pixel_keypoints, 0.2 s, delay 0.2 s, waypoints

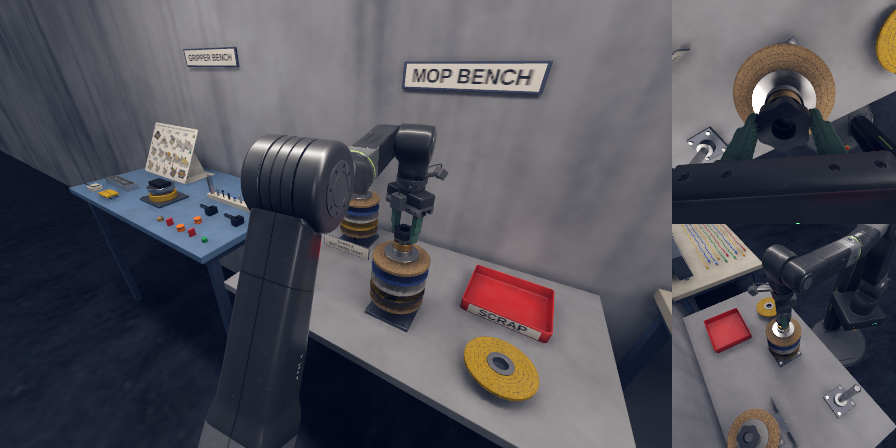R 172 22 706, 0 87 50, 52 43 -74, 54. Camera 633, 0 -87 -50

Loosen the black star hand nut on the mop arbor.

R573446501551503496583521505
